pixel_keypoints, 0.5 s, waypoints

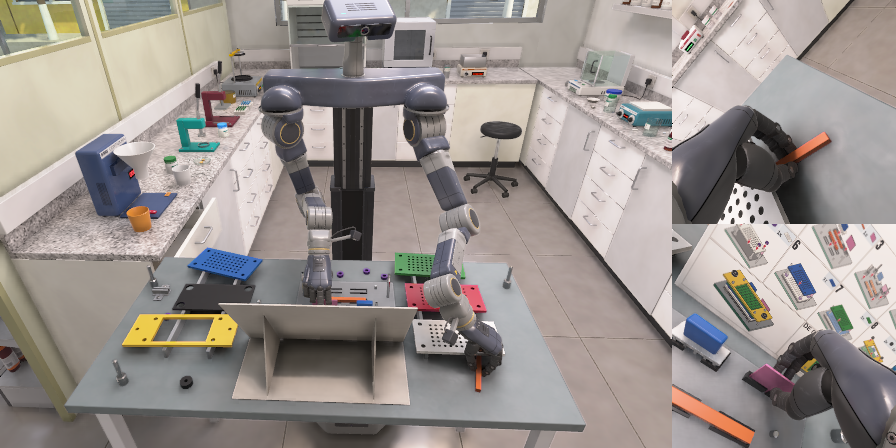R -31 220 1149, 1 88 47, 0 47 -88, 15, tips 15 32 124, 24 62 125, 6 62 125, -10 41 66, -21 39 60. L 352 352 1018, 2 85 53, -96 -14 26, 7, tips 15 -35 124, 24 -56 126, 6 -57 126, -10 -40 61, -21 -40 55. Base. Camera 854, -2 -85 -52

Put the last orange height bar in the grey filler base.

R478551487480599492479614485t500499500i499502500m501502500r500500500l500500500 L651667484639718484647721484t502482494i498509497m499509496r500500497l500499497 B500500500
